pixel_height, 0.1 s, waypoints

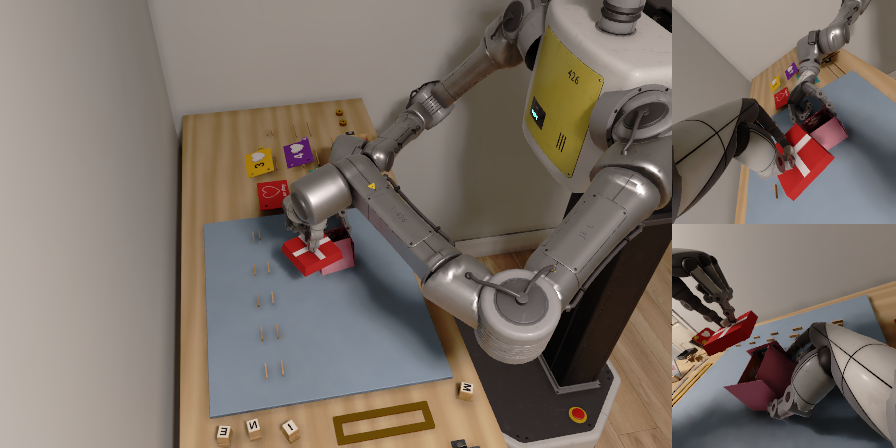R -21 903 922, 25 47 -85, -96 3 -27, 48, tips 11 7 134, 17 93 136, 7 48 68, -11 47 60. L -52 799 816, -1 100 0, 35 0 -94, 4, tips 16 -37 134, 17 -65 135, 7 -49 68, -11 -47 60. Base. Camera 942, 0 68 73, 100 0 0

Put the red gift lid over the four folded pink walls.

R326240039500500500485t494513499i500488499m500500501r500500500 L326217149500521499496t501487496i502513495m500500500r500500500 B500500500
